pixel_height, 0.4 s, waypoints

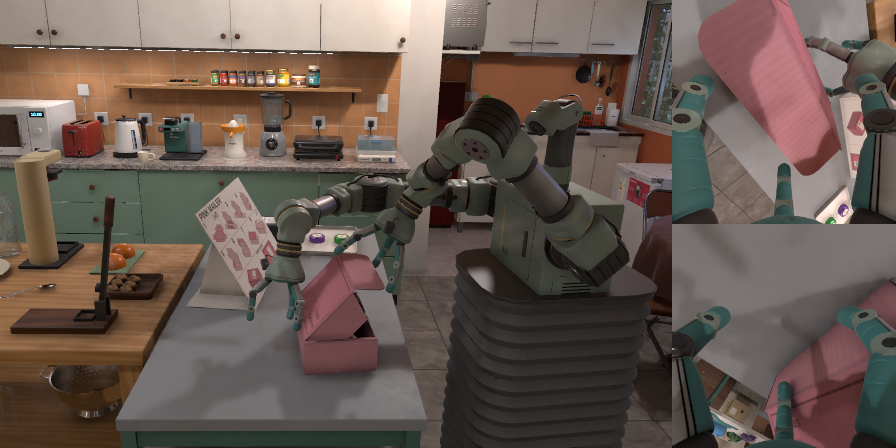R -122 626 1190, -12 95 -28, 97 17 15, 119, tips 0 -67 147, 58 34 147, -59 34 146. L 86 493 1197, -53 85 -8, -84 -53 -13, 142, tips 0 83 147, 71 -41 146, -71 -40 147. Base. Camera 693, 1 31 95, 100 -2 0

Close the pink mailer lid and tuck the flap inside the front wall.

R279317067500500500499t500500500i500500500m500499500 L370260214500500495478t500486500i486509500m513508500 B500500500
